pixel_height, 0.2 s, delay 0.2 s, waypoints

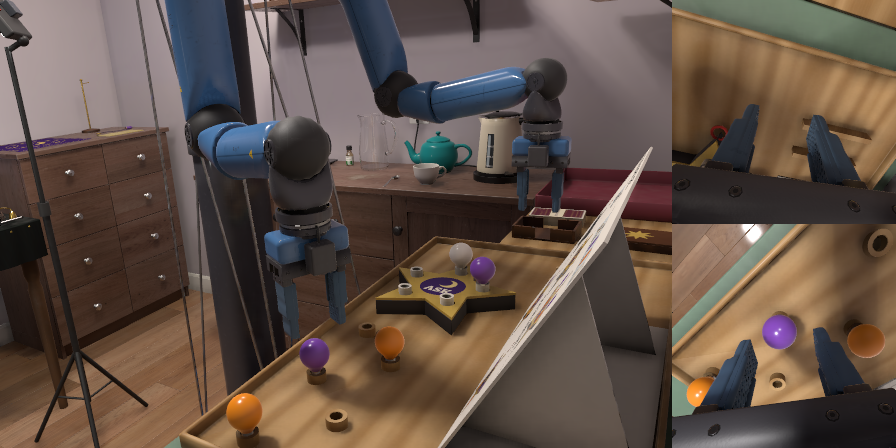R -51 323 661, 1 100 1, 88 -1 48, 56. L 358 288 1008, -1 100 0, 89 0 -46, 48. Base. Camera 417, -2 29 96, 100 7 0

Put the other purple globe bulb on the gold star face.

R313324086499500501500 L538203128500500500499 B500500500
